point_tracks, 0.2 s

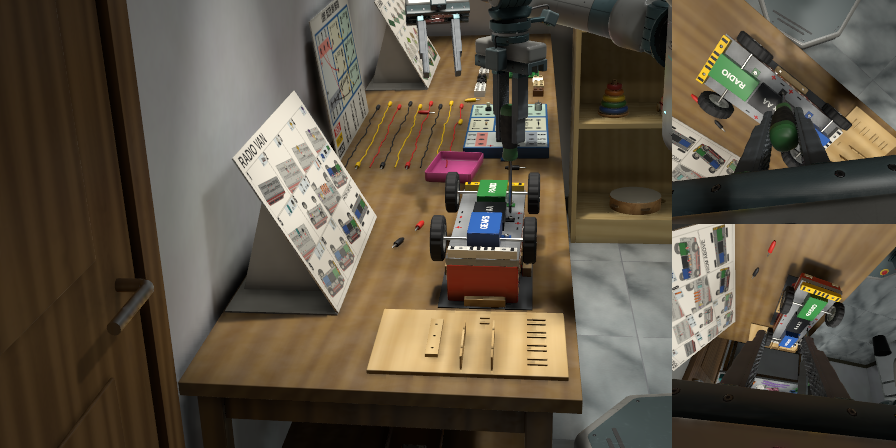R 213 -310 2002, 4 94 -34, 100 -5 -3, 52. L 310 -160 1770, 6 93 36, 58 26 -77, 29. Base. Camera 760, -6 -93 -36
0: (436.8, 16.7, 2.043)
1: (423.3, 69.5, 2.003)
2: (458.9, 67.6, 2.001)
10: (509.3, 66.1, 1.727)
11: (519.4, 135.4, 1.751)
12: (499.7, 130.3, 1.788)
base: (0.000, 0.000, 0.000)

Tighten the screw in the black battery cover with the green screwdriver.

0: (436.9, 16.6, 2.043)
1: (423.3, 69.4, 2.004)
2: (459.0, 67.5, 2.001)
10: (509.2, 69.9, 1.729)
11: (518.2, 138.2, 1.758)
12: (500.8, 134.7, 1.786)
